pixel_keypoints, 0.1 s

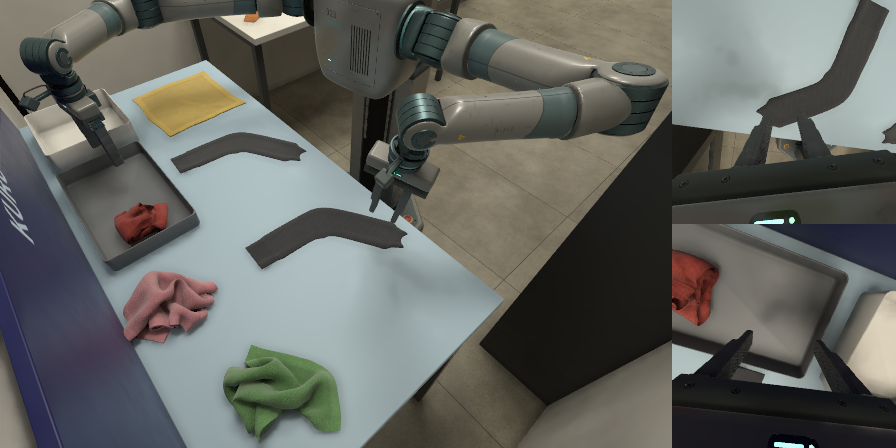R -608 -192 987, -1 61 79, -77 -50 38, 101. L 107 -29 819, -11 52 85, -88 -44 16, 40. Base. Camera 765, 0 -62 -79

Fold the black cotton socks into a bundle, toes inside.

R255330506293399512265376500 L545413527522457524546474523 B500500500
